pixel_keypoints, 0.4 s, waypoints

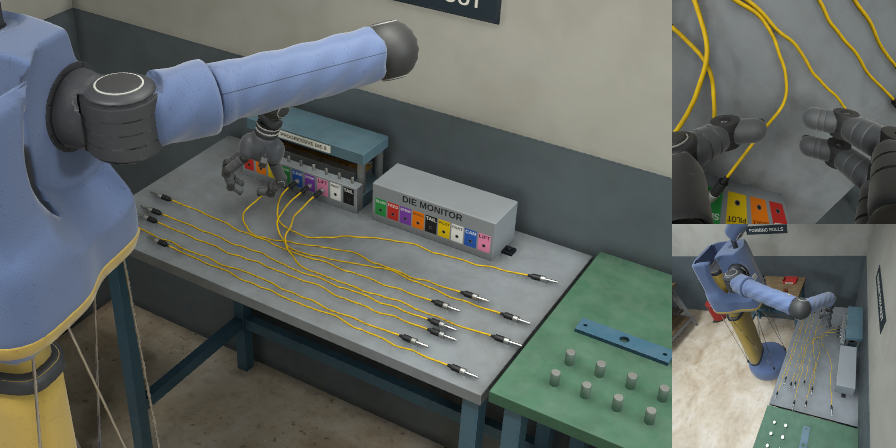R -218 -81 2593, -27 78 56, -96 -21 -18, 31, tips 0 -28 159, 15 26 160, -15 26 160. Base. Camera 1414, 0 -84 -55

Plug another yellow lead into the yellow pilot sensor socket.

R360397493365457494348460490t500500500i500500500m500500500 B500500500
